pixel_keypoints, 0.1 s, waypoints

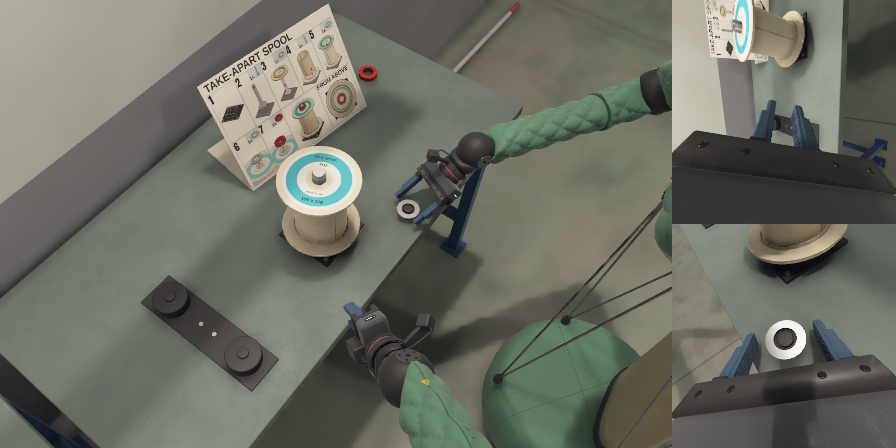R 181 -43 1485, -71 63 31, -44 -75 49, 78. L 31 167 1089, -36 -32 88, 25 87 43, 24. Camera 1258, -1 -54 -84

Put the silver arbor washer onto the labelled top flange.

R609425499578486506566459493 L545686501519650500513621500
